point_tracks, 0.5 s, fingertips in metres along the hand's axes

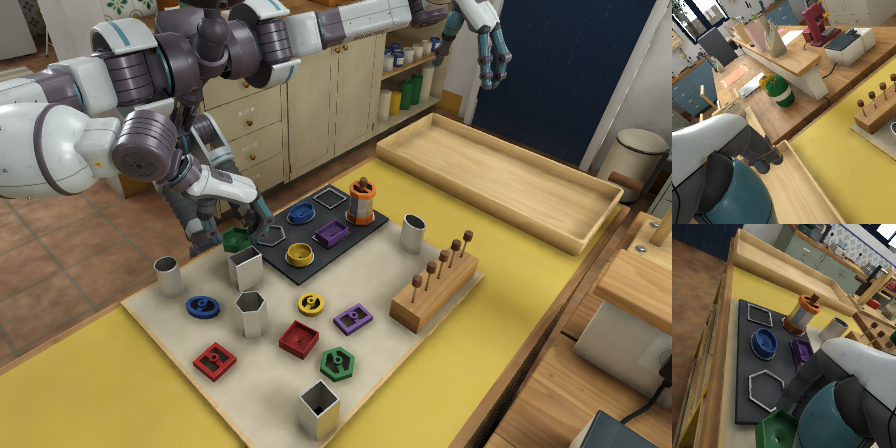R -194 17 865, -4 77 64, 95 -18 27, 47, tips 21 23 153, 30 90 155, 6 90 155. L 275 -334 966, -4 76 64, -62 -52 58, 119, tips 21 14 152, 30 -130 154, 6 -130 154. Camera 651, 4 -76 -64
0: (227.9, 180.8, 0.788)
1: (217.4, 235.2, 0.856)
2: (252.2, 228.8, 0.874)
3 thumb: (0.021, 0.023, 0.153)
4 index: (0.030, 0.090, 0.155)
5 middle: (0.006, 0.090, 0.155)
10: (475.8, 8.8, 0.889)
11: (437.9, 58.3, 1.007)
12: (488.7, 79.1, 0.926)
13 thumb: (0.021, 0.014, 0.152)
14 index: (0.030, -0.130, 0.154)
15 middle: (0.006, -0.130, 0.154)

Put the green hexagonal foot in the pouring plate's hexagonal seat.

0: (262.4, 168.7, 0.831)
1: (253.6, 220.6, 0.902)
2: (279.2, 216.4, 0.915)
3 thumb: (0.022, 0.038, 0.151)
4 index: (0.030, 0.079, 0.153)
5 middle: (0.006, 0.085, 0.154)
10: (476.1, 8.9, 0.889)
11: (438.1, 58.5, 1.007)
12: (488.9, 79.3, 0.926)
